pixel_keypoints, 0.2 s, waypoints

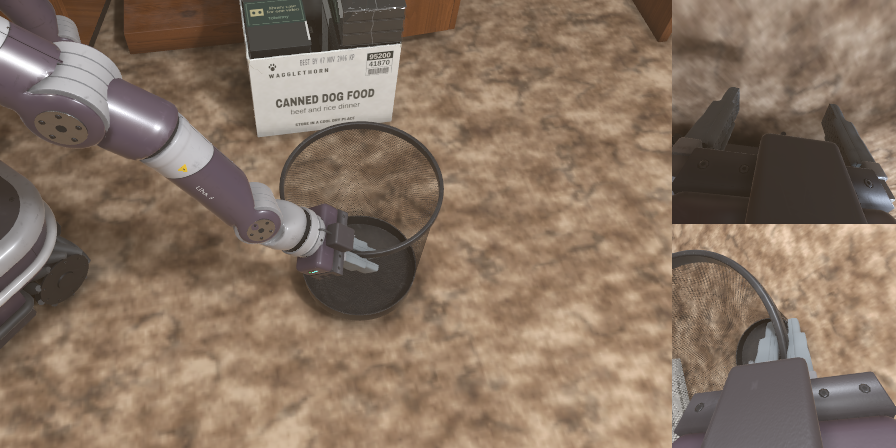R 48 56 1022, 69 31 65, -9 93 -36, 11. L -471 -190 1315, -2 54 84, 82 50 -29, 94. Camera 1170, 2 -54 -84

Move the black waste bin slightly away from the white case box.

R473518499530543497529561501 L243290500282375500241336500
